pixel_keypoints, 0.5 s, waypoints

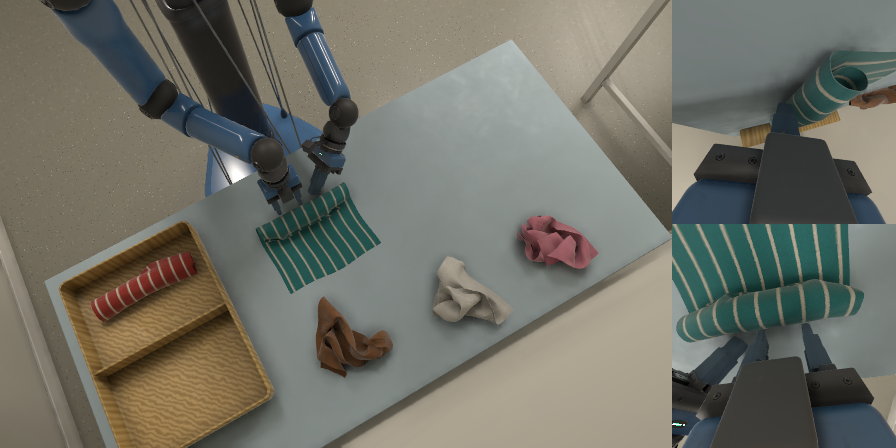R -126 -54 1348, 12 45 88, -87 47 -12, 50. L -58 -93 1388, -35 83 44, 56 56 -62, 0. Base. Camera 1318, -4 -31 -95

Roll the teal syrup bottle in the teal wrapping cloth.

R443439499465465499441484499 L494390500482453498476445501 B500500500
